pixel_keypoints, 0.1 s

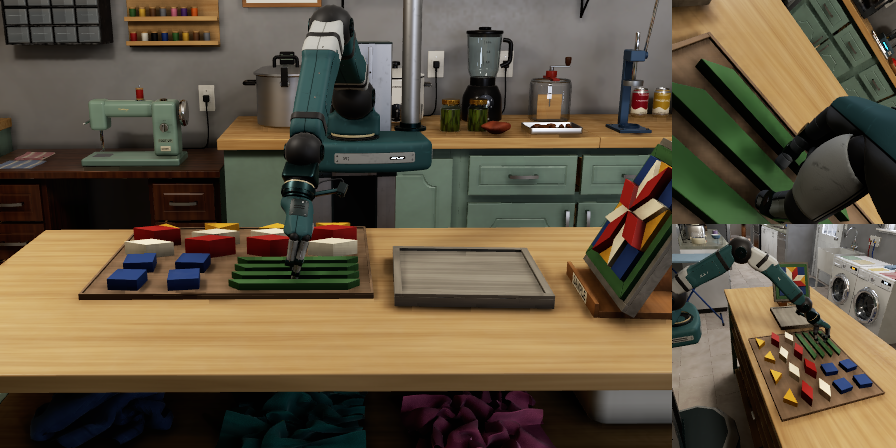R -76 89 1449, -14 95 27, -1 27 -96, 14, tips 15 26 124, 15 67 125, 6 44 74. Base. Camera 506, -1 -96 -27

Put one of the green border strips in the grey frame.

R467478500459565498458572502t500503500i500496500m500500500 B500500500
